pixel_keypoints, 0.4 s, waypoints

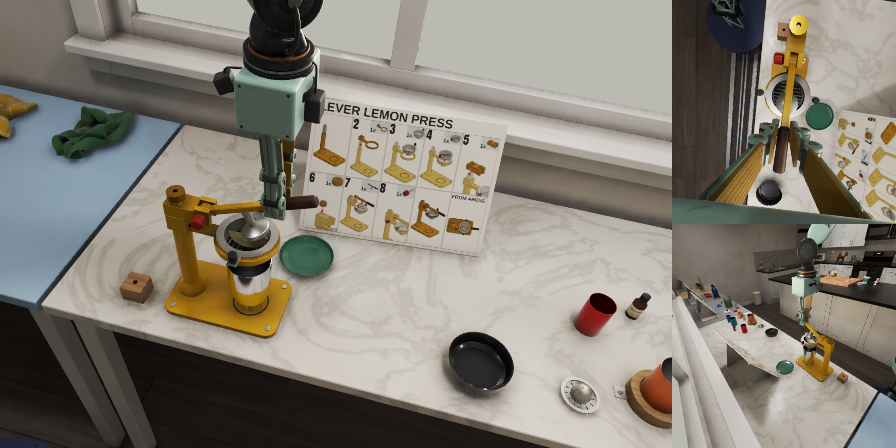R -92 -38 835, -8 70 71, 24 -68 70, 20. Base. Camera 879, 8 -70 -71

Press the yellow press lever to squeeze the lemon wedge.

R447390517444486520449468511 B500500500
